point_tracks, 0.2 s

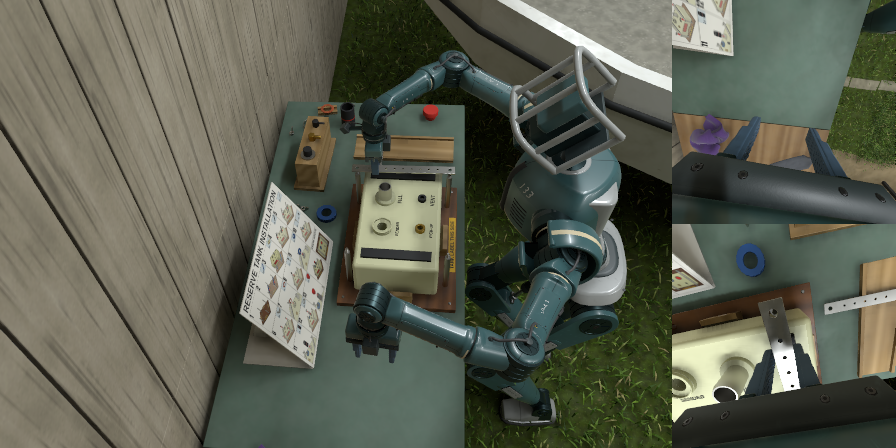R 116 -169 1936, 8 62 78, 11 -78 62, 27. L 85 283 1439, 8 63 77, 97 13 -20, 64. Base. Camera 1593, -8 -62 -78
0: (373.3, 135.6, 1.843)
1: (374.2, 171.3, 1.921)
2: (375.3, 159.6, 1.950)
10: (372.4, 324.9, 1.346)
11: (393.2, 356.1, 1.431)
12: (355.4, 349.7, 1.447)
base: (0.000, 0.000, 0.000)

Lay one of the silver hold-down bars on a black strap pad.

0: (373.3, 136.4, 1.848)
1: (374.7, 168.7, 1.934)
2: (375.2, 163.5, 1.947)
10: (372.5, 324.9, 1.346)
11: (393.2, 356.2, 1.431)
12: (355.5, 349.7, 1.447)
